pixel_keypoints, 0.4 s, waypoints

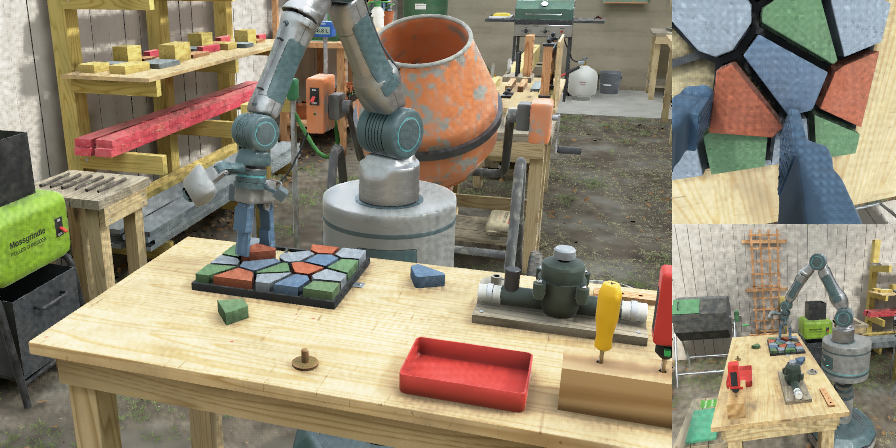R -193 54 1588, -11 98 17, -58 7 -81, 62. Base. Camera 625, -1 -95 -33

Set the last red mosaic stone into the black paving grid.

R413455500419536498397542503 B500500500
